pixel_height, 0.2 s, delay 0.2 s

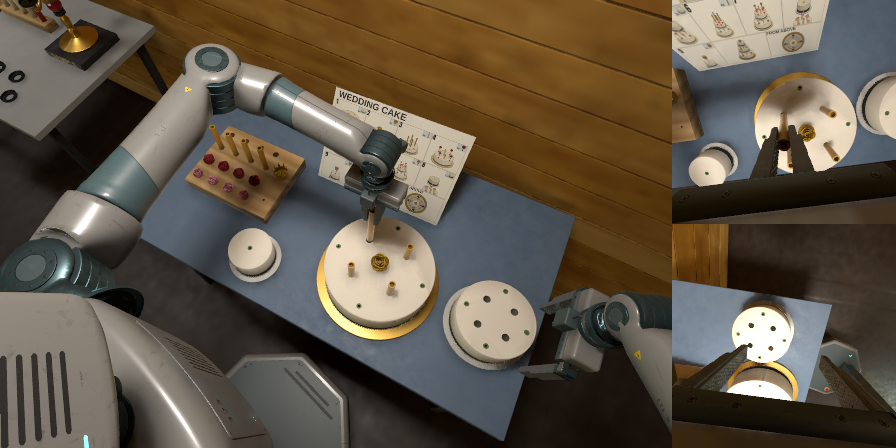R 375 819 143, -12 99 7, -48 0 -88, 128. L 60 862 445, 0 100 0, 88 0 -48, 17. Base. Camera 1116, -3 90 44, 100 3 0

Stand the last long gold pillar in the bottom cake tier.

R537338296500500500500 L371220231500500500493 B500500500
